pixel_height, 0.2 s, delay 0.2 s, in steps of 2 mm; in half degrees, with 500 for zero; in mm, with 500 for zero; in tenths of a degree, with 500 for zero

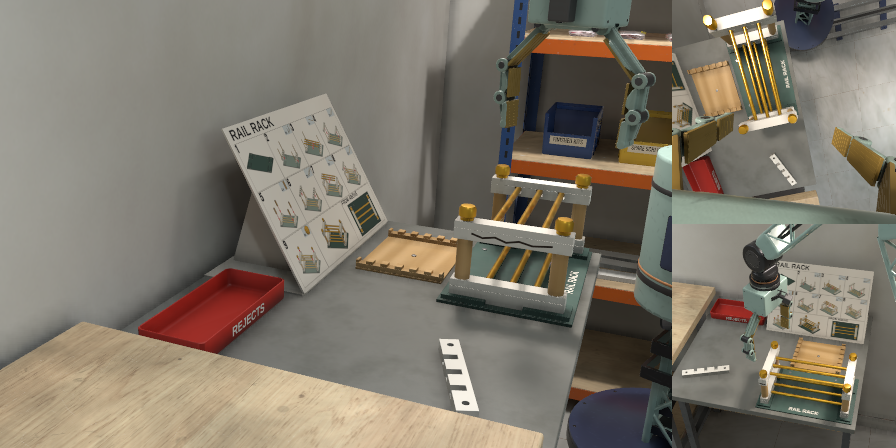R 348 232 1113, 0 100 0, 73 0 -69, 176. Base. Camera 1316, 1 32 95, 100 -3 0

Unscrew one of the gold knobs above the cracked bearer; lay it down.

R559161523500500500500 B500500500
